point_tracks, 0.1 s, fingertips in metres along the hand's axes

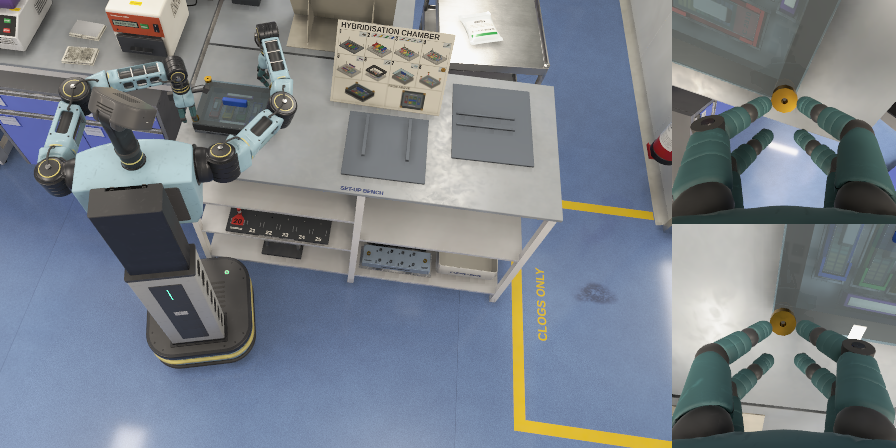R -237 -535 2077, -3 49 87, -100 3 -5, 21, tips 19 -18 131, 19 19 132, -19 18 131, -19 -18 131. L -521 -387 1987, -3 48 88, 24 85 -46, 22, tips 19 19 131, 19 -19 131, -19 -19 131, -19 18 131. Base. Camera 1660, 3 -48 -88
0: (268.8, 54.4, 1.972)
1: (276.8, 78.6, 2.078)
2: (265.6, 78.8, 2.076)
3 thumb: (0.019, -0.018, 0.131)
4 index: (0.019, 0.019, 0.132)
5 middle: (-0.019, 0.018, 0.131)
6 ring: (-0.019, -0.018, 0.131)
10: (181.1, 90.5, 1.882)
11: (188.9, 118.4, 1.978)
12: (187.5, 109.4, 1.997)
13 thumb: (0.019, 0.019, 0.131)
14 index: (0.019, -0.019, 0.131)
15 middle: (-0.019, -0.019, 0.131)
16 ring: (-0.019, 0.018, 0.131)
base: (0.000, 0.000, 0.000)

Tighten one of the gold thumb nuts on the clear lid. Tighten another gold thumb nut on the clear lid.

0: (265.6, 55.1, 1.970)
1: (272.7, 76.9, 2.082)
2: (263.6, 81.9, 2.068)
4 index: (0.019, 0.019, 0.131)
5 middle: (-0.019, 0.019, 0.131)
6 ring: (-0.019, -0.019, 0.131)
10: (182.5, 92.8, 1.878)
11: (193.5, 119.3, 1.977)
12: (185.5, 113.1, 1.989)
